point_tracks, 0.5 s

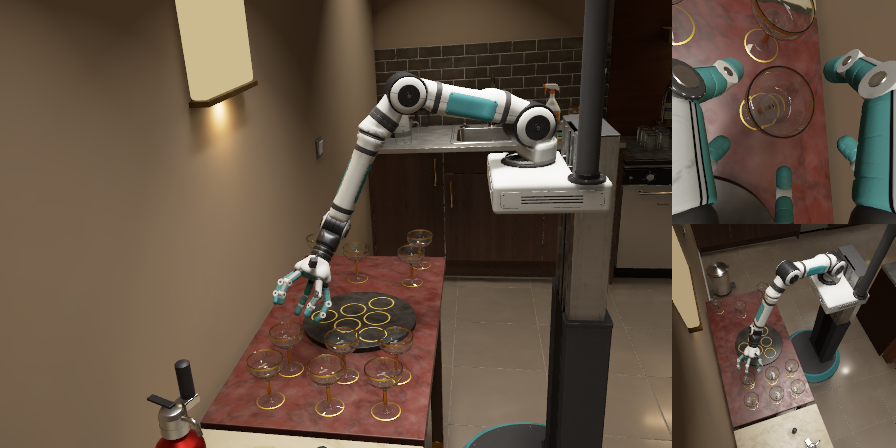R -107 227 1657, -42 88 -21, -52 -4 85, 111, tips 0 -64 147, 61 -20 147, 37 51 147, -37 51 147, -60 -20 147. Camera 954, -8 -93 -35
0: (314.4, 267.2, 1.682)
1: (307.1, 311.1, 1.601)
2: (284.6, 303.3, 1.713)
3: (0.000, -0.064, 0.147)
4: (0.061, -0.020, 0.147)
5: (0.037, 0.051, 0.147)
6: (-0.037, 0.051, 0.147)
7: (-0.060, -0.020, 0.147)

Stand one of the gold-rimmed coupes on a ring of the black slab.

0: (309.2, 293.0, 1.689)
1: (301.6, 338.1, 1.608)
2: (279.4, 328.4, 1.720)
5: (0.037, 0.052, 0.147)
6: (-0.037, 0.052, 0.147)
7: (-0.061, -0.020, 0.147)
